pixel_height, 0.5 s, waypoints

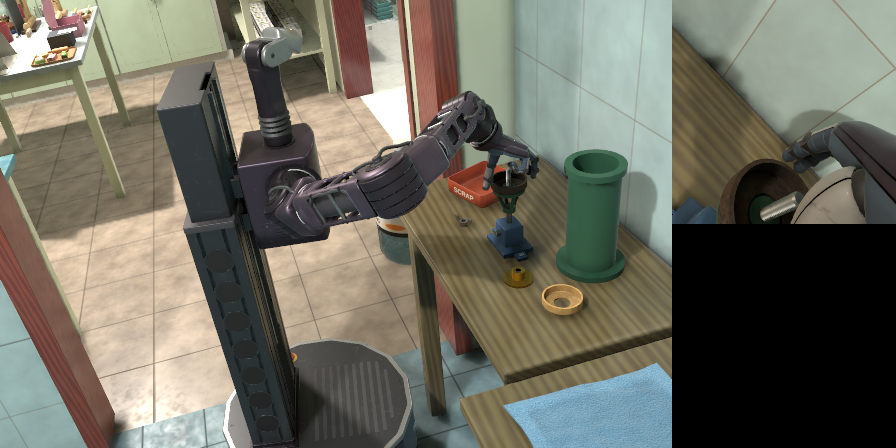R 245 695 1198, 0 100 0, 95 0 31, 81, tips 12 -11 103, 20 89 104, 5 90 106, -8 34 55, -18 33 50. Base. Camera 856, -8 53 85, 99 15 0

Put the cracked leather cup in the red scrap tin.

R508179159500500500496t500505501i500491501m500495500r500500500l500500500 B500500500
